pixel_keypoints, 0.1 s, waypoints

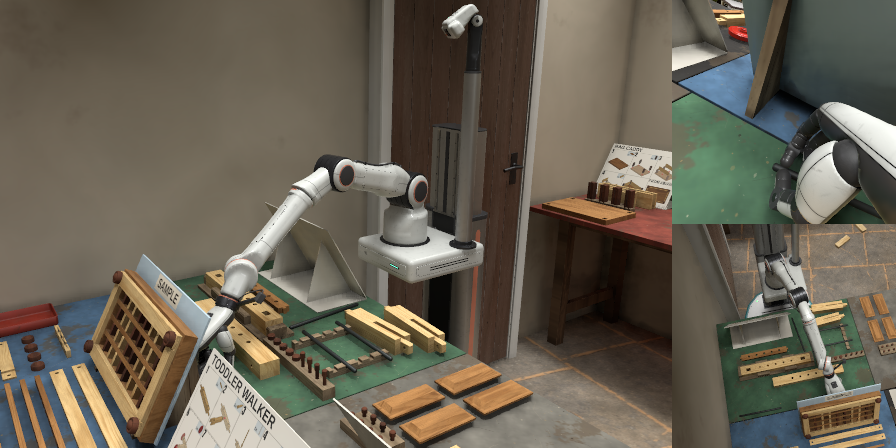R -305 404 1562, 15 99 7, -79 16 -58, 0, tips 25 53 153, 26 78 156, 10 63 90, -15 60 80, -31 59 72. Base. Camera 1595, 0 -96 -29

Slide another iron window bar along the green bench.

R380679477392748478385753478t501506498i501495497m500500500r500502499l501499501 B500500500
